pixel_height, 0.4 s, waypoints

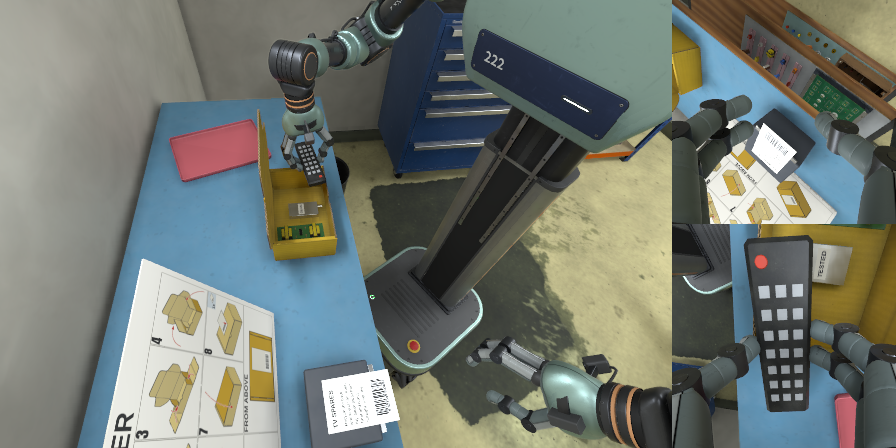R -31 540 582, 12 99 -1, -95 11 -30, 37, tips 0 -27 145, 12 27 146, -12 27 146. L 260 510 98, -45 81 37, 41 56 -72, 50, tips 0 34 146, 12 -33 146, -12 -33 147. Base. Camera 662, 5 81 59, 100 -6 0

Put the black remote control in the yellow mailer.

R299185105485518514485t500516495i500489497m500487496 L488377152500500500501t500500500i500500500m500500500
